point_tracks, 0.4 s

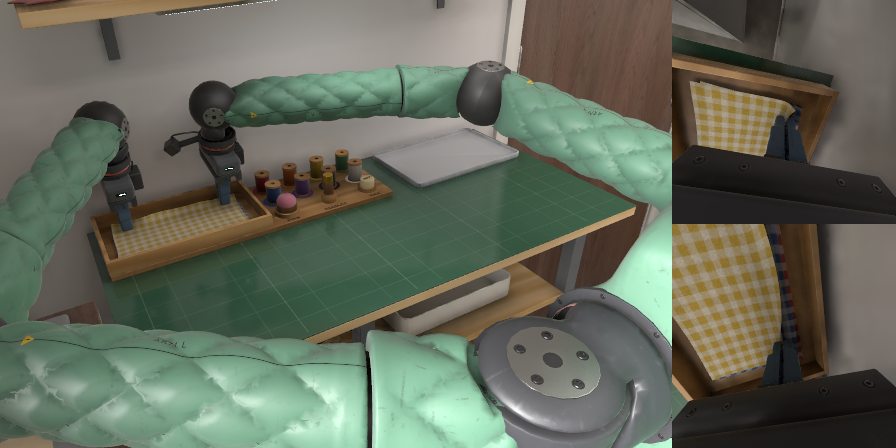R -229 -55 1146, -5 76 65, -48 -59 65, 2. L -400 -3 1070, -5 76 65, -47 -59 65, 2. Base. Camera 574, -4 -85 -52
0: (217.4, 146.3, 1.068)
1: (224.6, 199.1, 1.139)
2: (220.7, 193.0, 1.153)
10: (111.4, 170.1, 0.992)
11: (123.6, 218.1, 1.078)
12: (126.2, 225.0, 1.063)
base: (0.000, 0.000, 0.000)

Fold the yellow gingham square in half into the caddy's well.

0: (217.6, 145.4, 1.067)
1: (224.0, 197.8, 1.140)
2: (220.6, 192.3, 1.153)
10: (111.4, 169.3, 0.992)
11: (123.5, 217.5, 1.078)
12: (126.0, 223.8, 1.064)
